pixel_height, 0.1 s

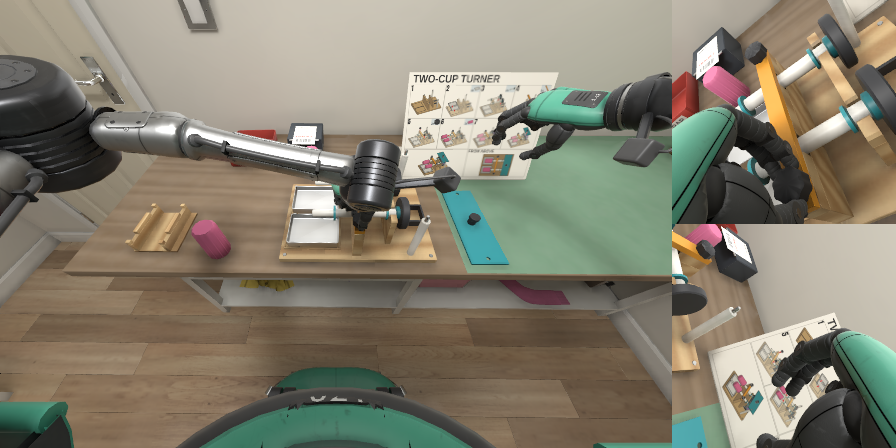R 353 251 399, 6 91 41, -69 -26 67, 41, tips 15 19 124, 24 75 126, 6 75 126, -10 40 66, -22 39 60. L 50 359 300, 0 100 -1, 7 -1 -100, 22, tips 15 -28 124, 23 -66 126, 6 -65 125, -10 -40 59, -21 -40 53. Base. Head 0 46. Camera 494, 0 78 62, 100 0 0

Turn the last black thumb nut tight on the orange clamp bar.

R512144243500500500499t500500500i500499499m500500500l500500500 L359217136500558500485t503473490i498518494m500513495r500499498l500500499 B500500500
